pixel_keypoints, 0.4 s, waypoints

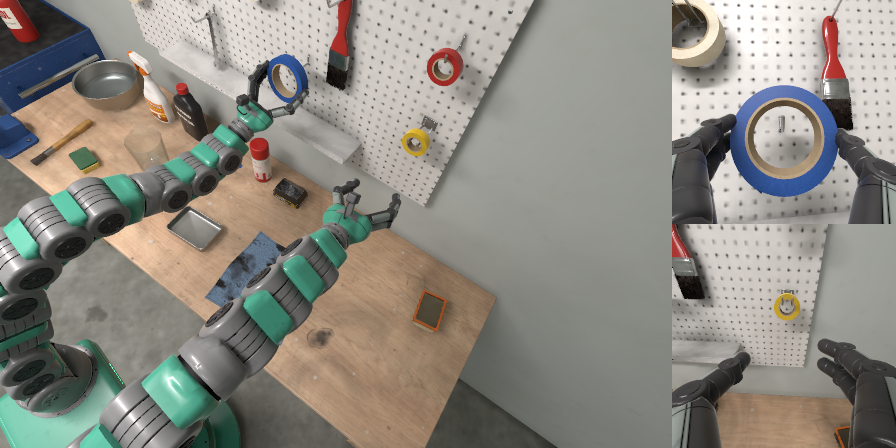R 78 -63 748, 52 -56 65, 84 45 -28, 74, tips 0 -46 146, 12 45 147, -12 45 147. L -128 -353 892, 63 -77 10, 77 61 -19, 103, tips 0 62 146, 12 -58 147, -12 -60 147. Camera 1105, 8 -51 -85

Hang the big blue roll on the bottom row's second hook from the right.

R507502500516438501557469499t500500500i500500500 L424341532470304530438271526t500481502i500517501m500513501
